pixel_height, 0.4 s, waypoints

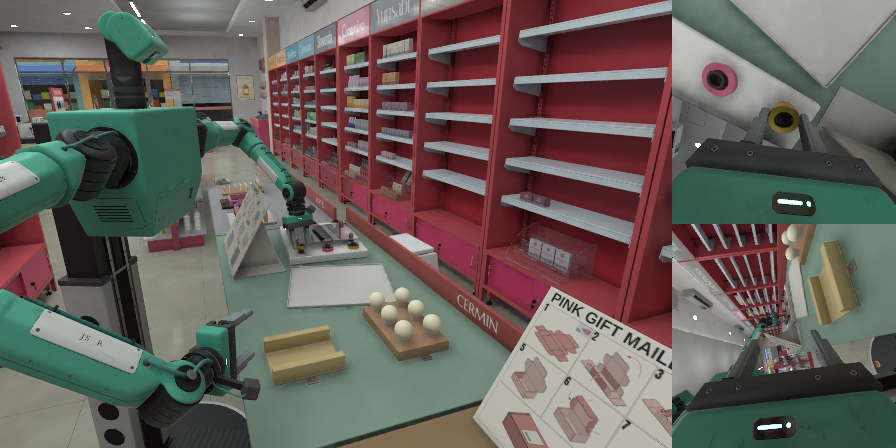R -179 435 672, 30 16 94, -1 99 -16, 74. L -145 551 1466, 9 99 -13, -84 1 -54, 44. Base. Camera 618, -1 30 95, 100 2 0

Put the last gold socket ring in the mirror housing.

R245334183500500500500 L300248050514500510490 B500500500
